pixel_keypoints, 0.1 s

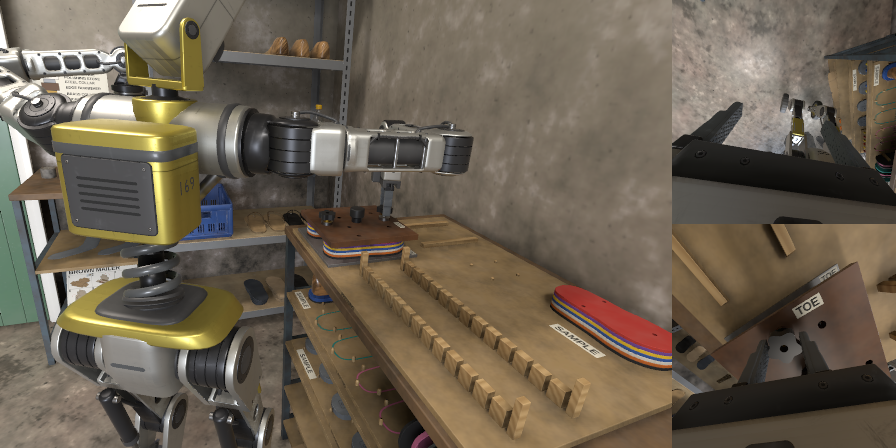R 136 -42 1097, -6 94 35, 5 35 -94, 42. L -521 -198 1024, -6 94 35, 99 11 -11, 110. Base. Camera 439, 7 -94 -35

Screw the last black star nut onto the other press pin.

R552413500550473495545480507 L293312500
